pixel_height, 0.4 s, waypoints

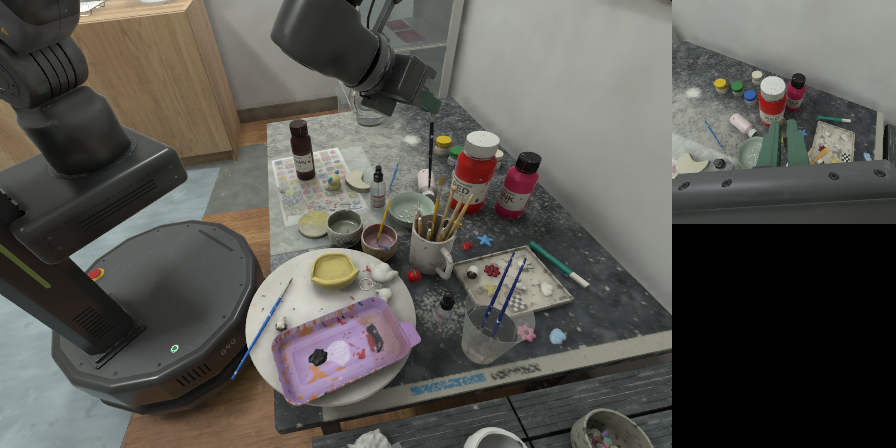R 126 231 480, 71 60 37, 57 -16 -81, 6. Camera 548, -5 71 71, 100 7 0

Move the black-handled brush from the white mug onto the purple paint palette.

R423103348484505530494
